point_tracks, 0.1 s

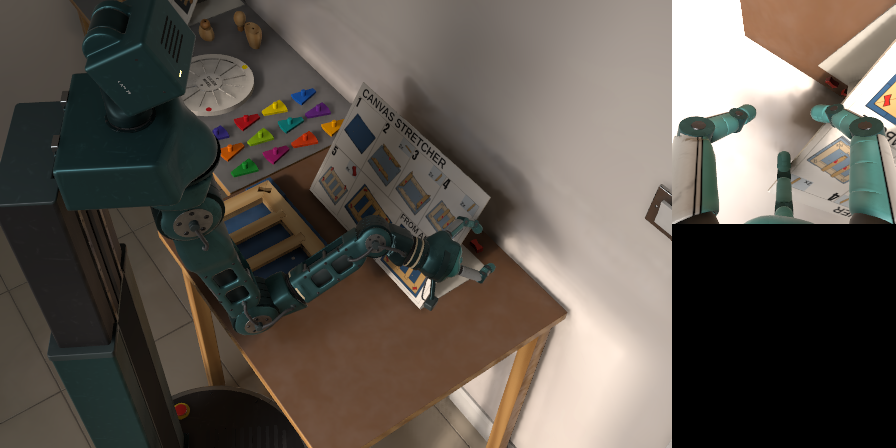R 275 57 1640, 71 -5 70, -56 -63 53, 74, tips 0 -46 153, 39 22 152, -40 23 152. Base. Camera 1457, 0 -64 -76
0: (434.7, 256.0, 1.557)
1: (488.0, 267.0, 1.615)
2: (457.3, 236.4, 1.665)
3: (0.000, -0.046, 0.153)
4: (0.039, 0.022, 0.152)
5: (-0.040, 0.023, 0.152)
base: (0.000, 0.000, 0.000)

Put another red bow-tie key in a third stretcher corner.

0: (426.0, 246.6, 1.571)
1: (479.3, 258.0, 1.630)
2: (448.7, 227.4, 1.681)
4: (0.040, 0.023, 0.153)
